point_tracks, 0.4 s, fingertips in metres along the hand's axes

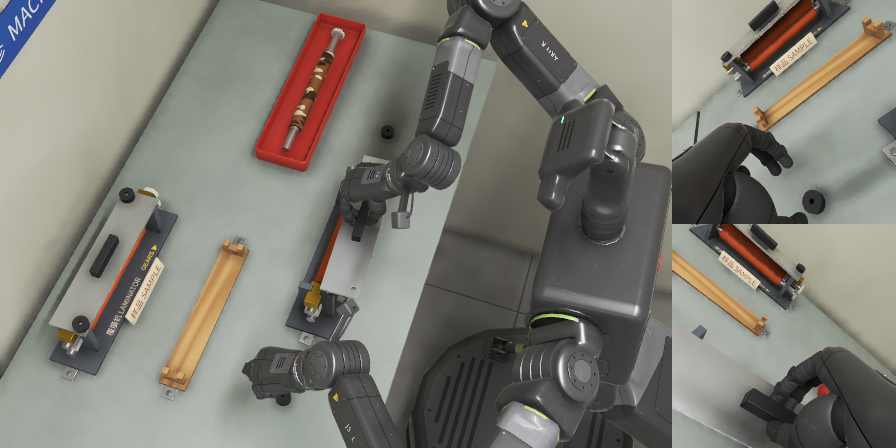R 44 -11 1534, 0 52 86, -95 -27 16, 11, tips 15 33 125, 24 58 126, 6 59 126, -11 43 55, -22 42 50. L -91 263 1458, -1 52 85, 95 28 -16, 46, tips 15 -17 124, 24 -78 126, 6 -78 125, -10 -40 66, -22 -39 60. Base. Camera 1456, 1 -52 -85
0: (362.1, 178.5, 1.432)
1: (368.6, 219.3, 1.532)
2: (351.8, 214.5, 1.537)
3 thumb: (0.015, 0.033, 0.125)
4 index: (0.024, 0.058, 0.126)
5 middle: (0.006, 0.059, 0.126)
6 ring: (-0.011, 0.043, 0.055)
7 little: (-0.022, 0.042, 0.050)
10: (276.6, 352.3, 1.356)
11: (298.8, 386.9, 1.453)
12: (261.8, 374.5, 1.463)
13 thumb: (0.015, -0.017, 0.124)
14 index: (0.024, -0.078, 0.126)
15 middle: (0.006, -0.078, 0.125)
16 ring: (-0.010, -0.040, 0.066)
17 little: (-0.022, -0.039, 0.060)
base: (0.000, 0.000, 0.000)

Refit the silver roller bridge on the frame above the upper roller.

0: (340.3, 176.2, 1.450)
1: (344.5, 216.2, 1.551)
2: (333.9, 213.0, 1.554)
3 thumb: (0.017, 0.052, 0.118)
4 index: (0.022, 0.047, 0.122)
5 middle: (0.006, 0.051, 0.122)
10: (276.6, 352.2, 1.355)
11: (298.6, 386.8, 1.452)
12: (261.8, 374.5, 1.463)
17 little: (-0.021, -0.039, 0.060)
